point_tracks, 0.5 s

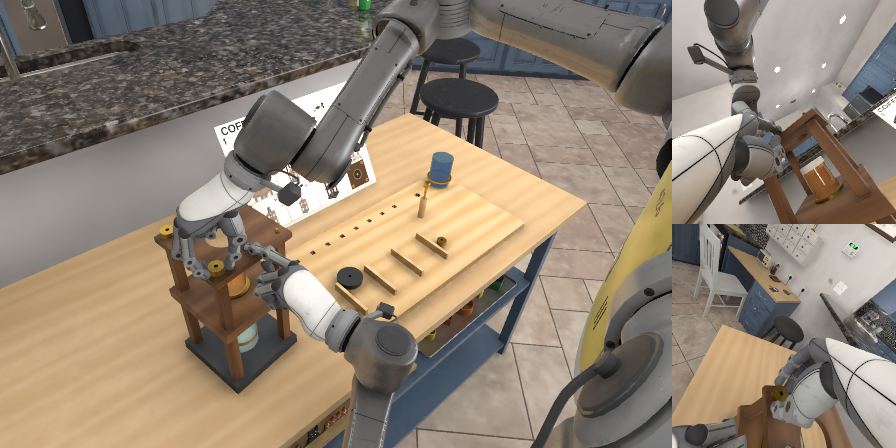R -179 60 714, -2 75 66, -95 18 -25, 21, tips 16 32 134, 26 68 136, 7 70 136, -11 43 71. L -120 101 777, -76 7 64, 40 83 39, 0, tips 27 -85 102, 31 -119 131, 5 -44 70, -11 -40 63. Base. Camera 836, 2 -76 -65
0: (202.0, 200.3, 0.635)
1: (228.6, 260.6, 0.719)
2: (200.8, 266.2, 0.709)
3: (0.016, 0.032, 0.134)
4: (0.026, 0.068, 0.136)
5: (0.007, 0.070, 0.136)
6: (-0.011, 0.043, 0.071)
10: (315.4, 287.0, 0.700)
11: (263.7, 290.3, 0.781)
12: (258.0, 280.7, 0.773)
13: (0.027, -0.085, 0.102)
14: (0.031, -0.119, 0.131)
15: (0.005, -0.044, 0.070)
16: (-0.011, -0.040, 0.063)
base: (0.000, 0.000, 0.000)

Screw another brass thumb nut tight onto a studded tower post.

0: (201.9, 200.3, 0.637)
1: (221.3, 262.5, 0.717)
2: (207.7, 265.4, 0.712)
3: (0.019, 0.067, 0.119)
4: (0.023, 0.051, 0.128)
5: (0.006, 0.053, 0.128)
6: (-0.011, 0.044, 0.067)
10: (314.2, 288.2, 0.702)
11: (263.2, 292.7, 0.783)
12: (257.4, 283.1, 0.776)
13: (0.028, -0.085, 0.102)
14: (0.030, -0.099, 0.136)
15: (0.006, -0.043, 0.069)
16: (-0.011, -0.040, 0.064)
